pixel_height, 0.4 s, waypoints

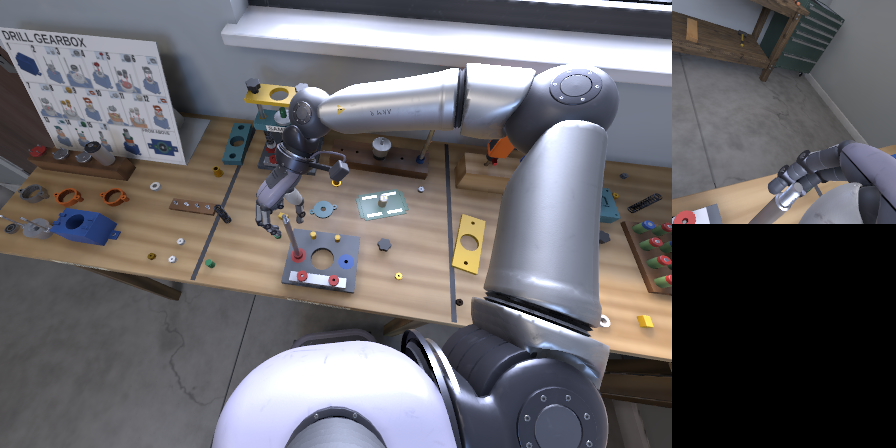R -92 439 224, 15 96 -26, -90 2 -44, 33, tips 12 16 104, 20 62 105, 6 62 105, -8 34 55. Base. Head -6 63. Camera 617, 0 89 45, 100 0 0

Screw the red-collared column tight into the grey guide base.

R291239105481434486501t500499500i500500500m500500500r500500500 B500500500 E500499
